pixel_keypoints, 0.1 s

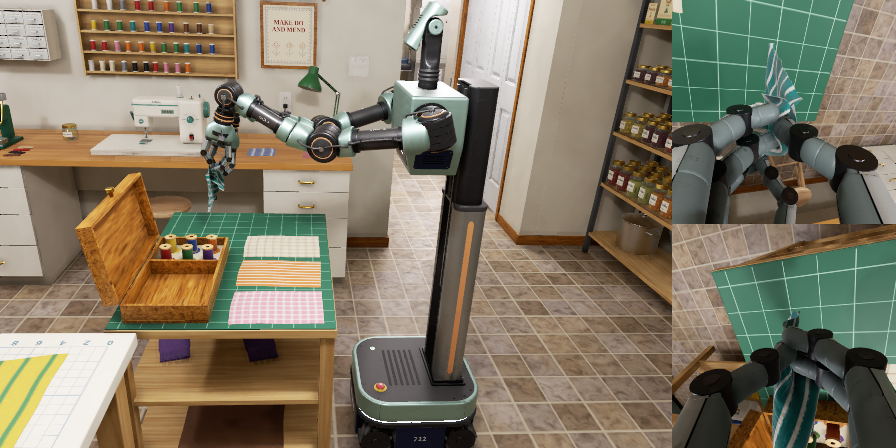R -397 -174 1773, -30 92 26, 95 30 4, 0, tips 0 1 143, 12 7 146, -12 13 145. L -387 -185 1658, -31 83 46, -94 -20 -27, 0, tips 0 0 144, 12 -12 145, -12 -9 147. Base. Camera 1582, 3 -92 -40

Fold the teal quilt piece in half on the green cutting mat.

R390370500t500507496i500493496m500495498 Lt500492496i500505498m500511496 B500500500
